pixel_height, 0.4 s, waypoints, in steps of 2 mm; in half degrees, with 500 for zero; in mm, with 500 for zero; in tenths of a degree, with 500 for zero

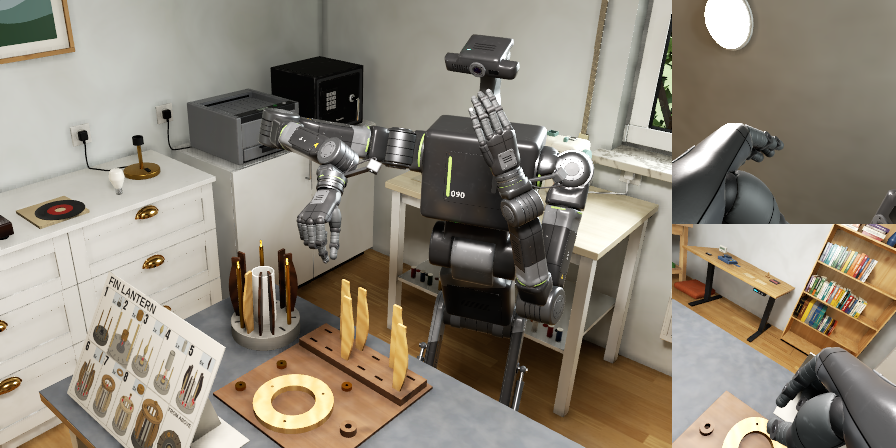R -16 687 1254, 13 94 -31, -55 -19 -81, 4, tips 15 33 125, 16 61 126, 7 44 74, -10 40 66, -22 40 59. L 328 432 1432, -34 -53 78, 21 76 61, 96, tips 15 12 123, 21 -106 124, 4 -106 125, -13 -107 122, -28 -104 102. Base. Camera 1885, 0 44 90, 100 0 0

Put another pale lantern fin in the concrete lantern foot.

R345247585538523512501t500498500i500500500m500500499r500500500l500500500 L486110727500500500500 B500500500
